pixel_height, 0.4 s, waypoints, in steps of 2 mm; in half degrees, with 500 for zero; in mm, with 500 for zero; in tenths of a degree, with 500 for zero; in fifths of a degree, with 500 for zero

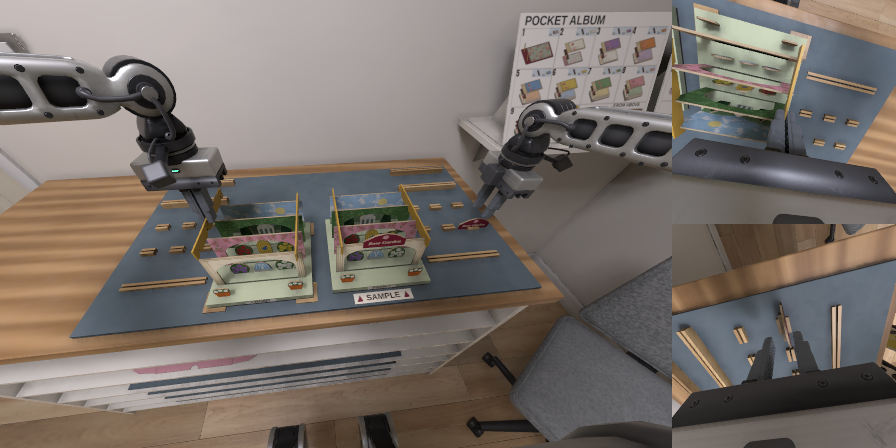R 357 363 406, -6 100 0, 11 0 -99, 27. L -241 289 303, 1 100 -5, -99 0 -11, 2. Base. Head -6 46. Camera 1299, 0 72 70, 100 0 0

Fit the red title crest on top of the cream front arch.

R480209464500500500500 L208217501500500500499 B500500500
